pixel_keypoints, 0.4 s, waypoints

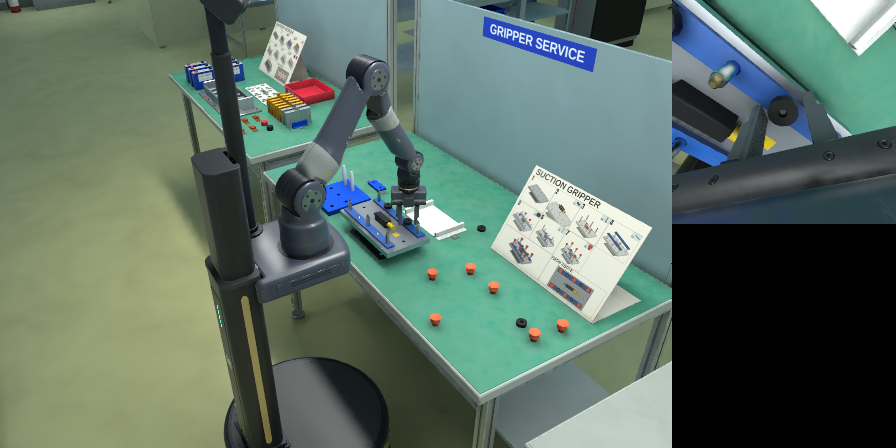R 236 -11 1949, 5 84 54, 100 0 -9, 40. Base. Camera 1140, -5 -84 -54

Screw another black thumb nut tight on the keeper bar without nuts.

R573437494561486494582484495 B500500500
